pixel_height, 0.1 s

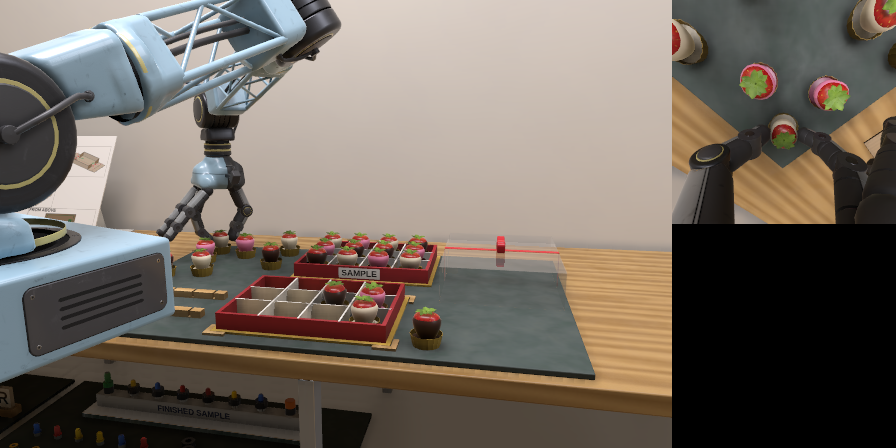R -270 297 1326, -2 100 -2, -86 -3 -51, 34, tips 0 -30 176, 30 124 157, 0 27 179, -30 123 158. Camera 353, 0 21 98, 100 2 0

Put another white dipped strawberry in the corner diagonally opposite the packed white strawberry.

R219232056500500500484t500504499i500494505m500493498r500497502
